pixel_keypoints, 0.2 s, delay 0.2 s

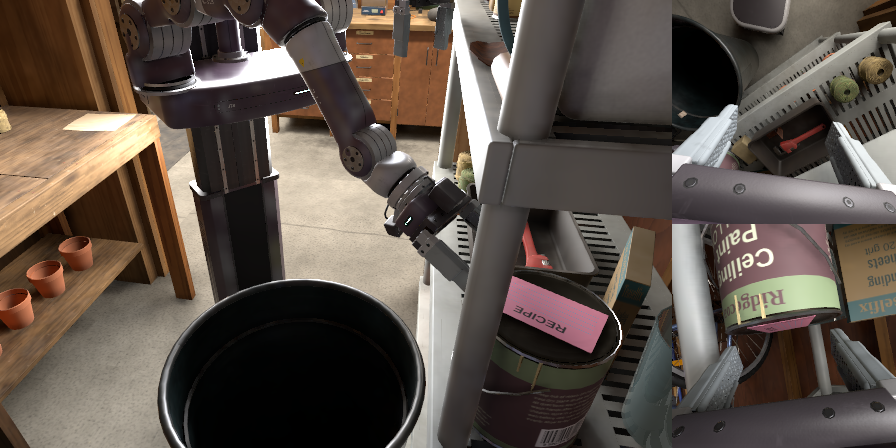R 198 50 591, 69 69 -24, 65 -42 63, 94. L 163 -340 868, 0 84 55, 82 -31 47, 94. Camera 583, -1 -84 -55

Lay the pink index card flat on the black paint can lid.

R541419544581533550622480544 L589135501605228501561239501
